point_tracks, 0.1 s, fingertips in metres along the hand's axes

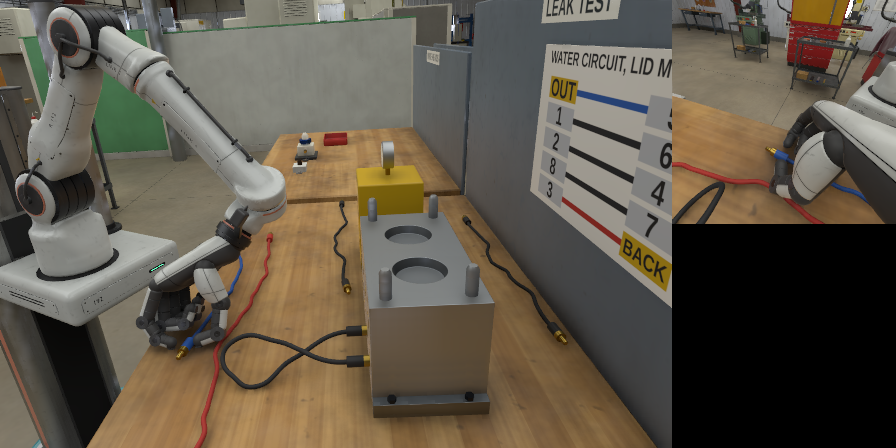R -250 208 750, 6 99 -11, -100 6 2, 13, tips 25 42 155, 25 91 156, 9 61 105, -14 57 94, -30 56 84. Base. Camera 464, -6 -92 -38
0: (183.1, 275.8, 0.763)
1: (194.6, 347.7, 0.750)
2: (175.0, 348.9, 0.751)
3 thumb: (0.025, 0.042, 0.155)
4 index: (0.025, 0.091, 0.156)
5 middle: (0.009, 0.061, 0.105)
6 ring: (-0.014, 0.057, 0.094)
7 little: (-0.030, 0.056, 0.084)
base: (0.000, 0.000, 0.000)

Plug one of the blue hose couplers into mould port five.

0: (183.3, 276.6, 0.764)
1: (192.9, 348.7, 0.751)
2: (176.3, 349.5, 0.751)
3 thumb: (0.024, 0.045, 0.154)
4 index: (0.025, 0.086, 0.156)
5 middle: (0.009, 0.062, 0.105)
6 ring: (-0.014, 0.057, 0.093)
